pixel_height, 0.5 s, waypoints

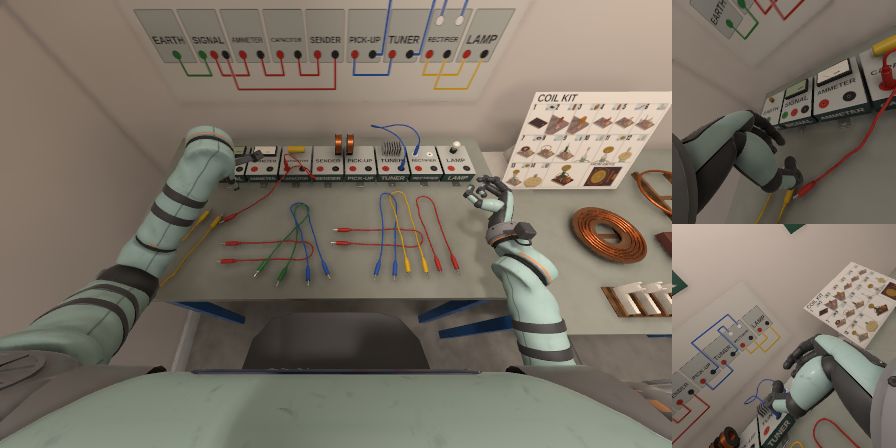R 297 378 326, -64 1 77, 77 0 64, 11, tips 14 23 91, 14 57 91, 5 36 62. L -276 458 391, 0 100 0, 64 0 -76, 11, tips 15 -23 90, 14 -56 92, 5 -36 62. Base. Head 0 55. Camera 577, 0 87 50, 100 0 0

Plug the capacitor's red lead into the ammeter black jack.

R470181198500500500501t500500499i500500500m500500500 L223206057500508500501t500500500i500500500m500500500 B500500500 E500499
